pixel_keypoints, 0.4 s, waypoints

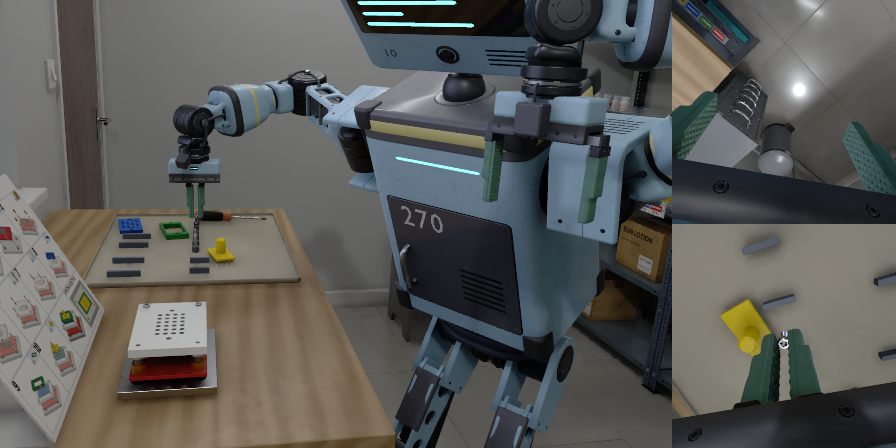R -321 -27 1434, -4 96 27, -99 0 -15, 9. L 232 -27 723, -5 96 26, 70 22 -68, 110. Base. Camera 491, 5 -96 -26

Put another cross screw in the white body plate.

R358416433365497438356499433 L712307500 B500500500
